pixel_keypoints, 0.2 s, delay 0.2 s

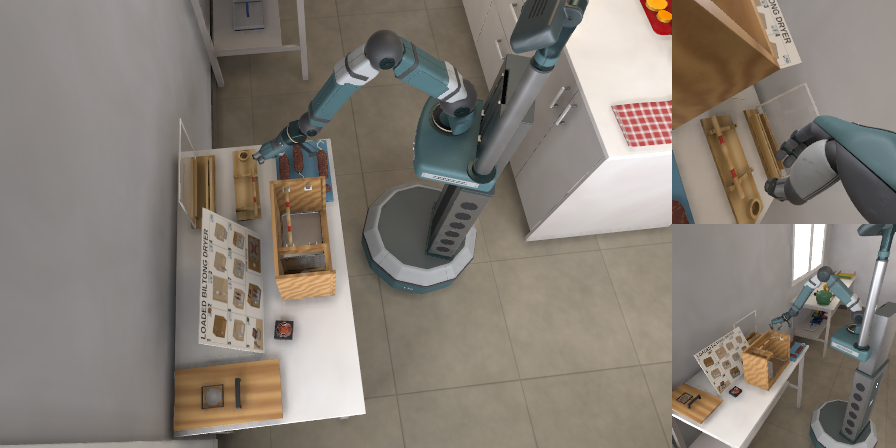R -235 -227 1676, -31 15 94, -87 36 -34, 27, tips 15 26 124, 21 68 126, 4 68 125. Base. Camera 2426, 1 -40 -92

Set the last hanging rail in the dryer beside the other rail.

R431401544426425534417424535t500500500i500499500m500499500 B500500500
